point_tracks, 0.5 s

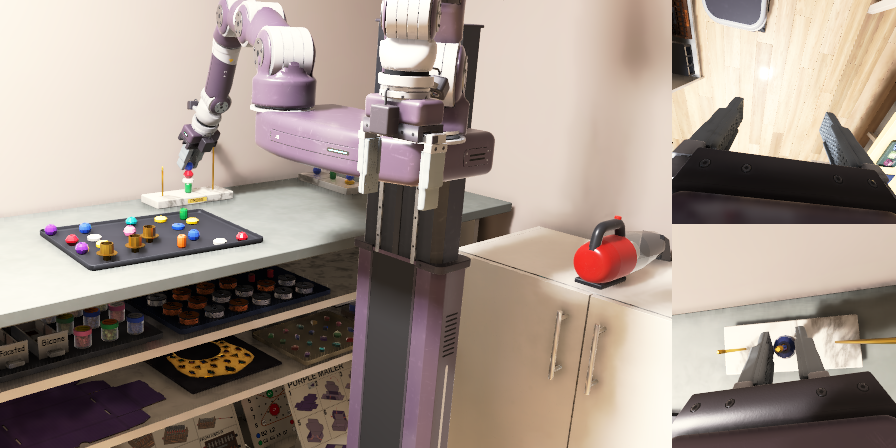R -405 -167 2142, -44 69 57, 69 -15 71, 29. L 80 -42 1024, -5 96 26, 69 23 -69, 94. Base. Camera 534, 5 -96 -26
0: (201.6, 128.3, 2.074)
1: (179.3, 162.7, 2.125)
2: (194.0, 160.9, 2.160)
10: (403.5, 98.2, 0.992)
11: (430.1, 199.6, 0.984)
12: (365.3, 182.2, 1.063)
base: (0.000, 0.000, 0.000)

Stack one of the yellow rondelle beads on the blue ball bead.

0: (202.8, 127.0, 2.069)
1: (178.5, 161.8, 2.116)
2: (197.0, 159.6, 2.160)
10: (403.6, 98.2, 0.992)
11: (430.1, 199.7, 0.984)
12: (365.3, 182.1, 1.063)
base: (0.000, 0.000, 0.001)
